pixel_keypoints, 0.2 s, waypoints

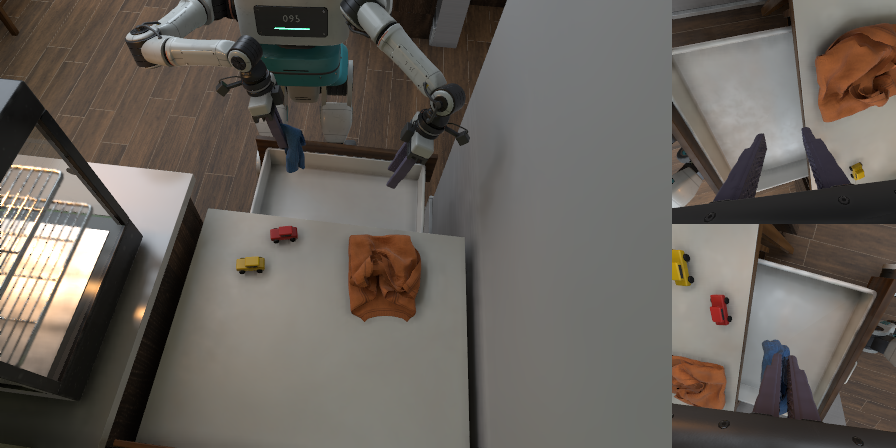R -141 -221 1181, 23 60 77, 2 -79 61, 8. L 150 -128 1168, -37 56 74, -14 76 -64, 50. Base. Camera 1829, 1 -50 -87

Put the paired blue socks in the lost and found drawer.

R431321500446379502447372498 L578379500 B507500504
